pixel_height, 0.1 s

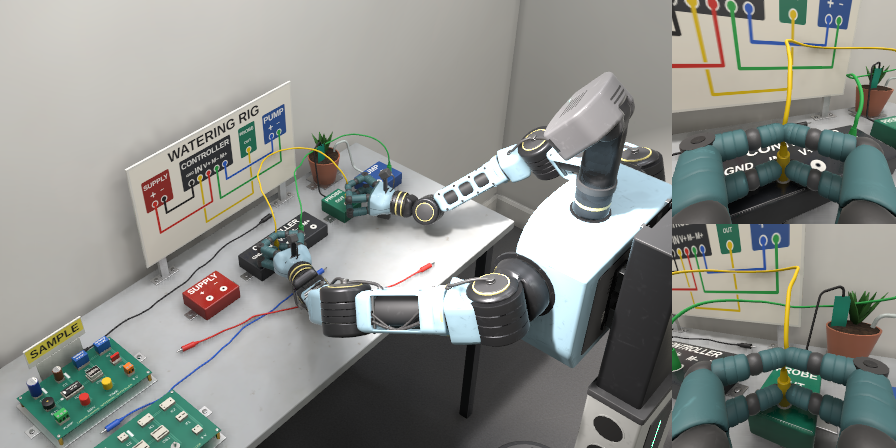R -12 1269 1661, -92 3 39, 39 0 92, 0, tips 19 -4 108, 19 6 109, -19 9 107, -19 -9 107. L -169 1271 1491, -46 2 89, 89 0 46, 0, tips 19 4 109, 19 -6 109, -19 -9 108, -19 8 108. Base. Camera 1340, -1 64 77, 100 2 0

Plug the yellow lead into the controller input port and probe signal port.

R341190070500500500500t500510489i500483481m500483484r500517484 L273237068500500500501t500489488i500517481m500517483r500483483 B500500500
